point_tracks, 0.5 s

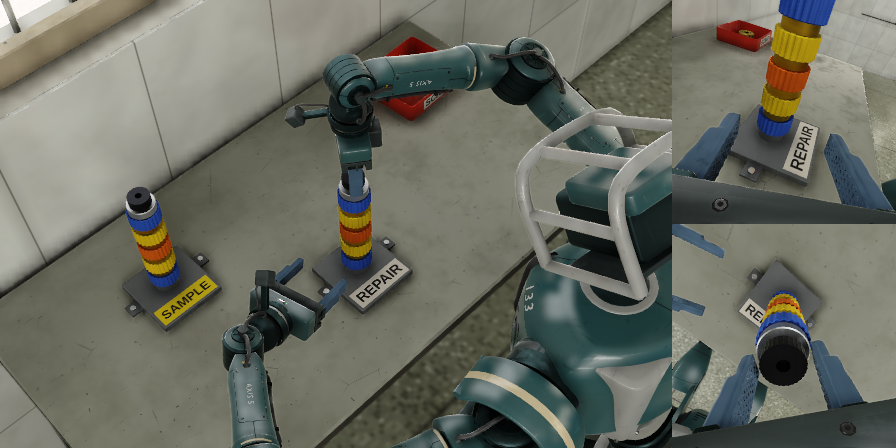R 28 -77 1480, 5 61 79, -13 -78 61, 48. L -29 88 1523, 53 -49 69, 84 40 -37, 76. Base. Camera 1375, -4 -62 -79
0: (350.0, 123.2, 1.385)
1: (355.5, 191.0, 1.459)
2: (349.6, 159.8, 1.501)
10: (276.0, 316.2, 1.440)
11: (342.0, 288.0, 1.505)
12: (294.0, 264.0, 1.541)
base: (0.000, 0.000, 0.000)

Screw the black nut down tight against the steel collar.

0: (350.0, 123.3, 1.385)
1: (354.4, 186.6, 1.465)
2: (350.7, 164.3, 1.495)
10: (276.0, 316.0, 1.441)
11: (341.9, 287.8, 1.506)
12: (294.0, 263.9, 1.541)
